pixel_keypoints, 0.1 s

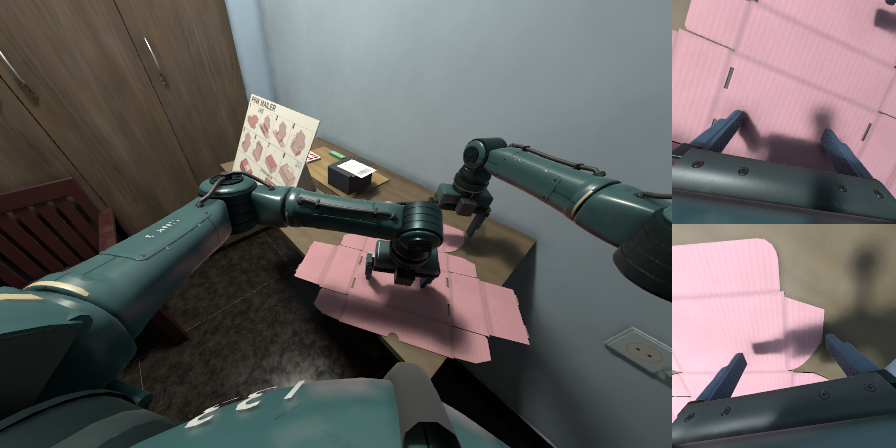R 297 12 599, -5 75 66, 99 13 -8, 110. L 134 121 505, 4 57 82, 99 11 -13, 109. Base. Camera 439, 0 -76 -65

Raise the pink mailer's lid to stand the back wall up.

R627447509585499508633509508 L568547516588589512528577512 B500500500
